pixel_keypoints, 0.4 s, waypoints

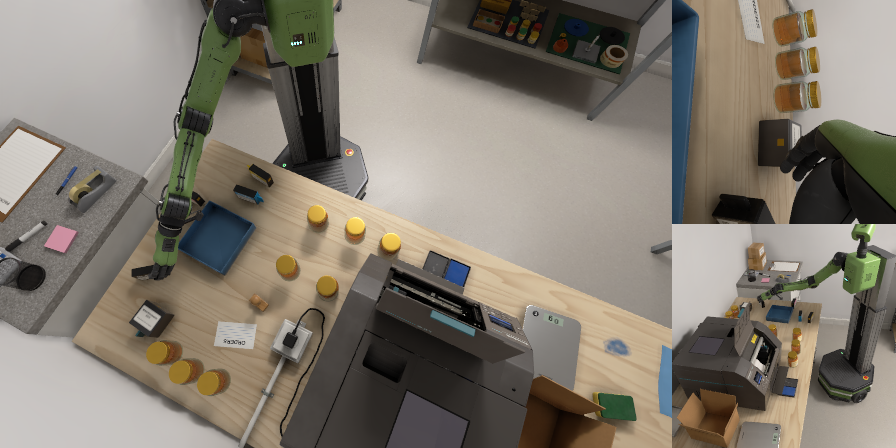R -561 121 1118, -65 38 66, 18 92 -35, 74, tips 15 2 124, 22 91 126, 4 91 125, -13 92 121. Base. Camera 1172, -2 -35 -94

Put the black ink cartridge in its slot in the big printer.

R338538509325537506325576509t500501500i500499500m500500500 B500500500
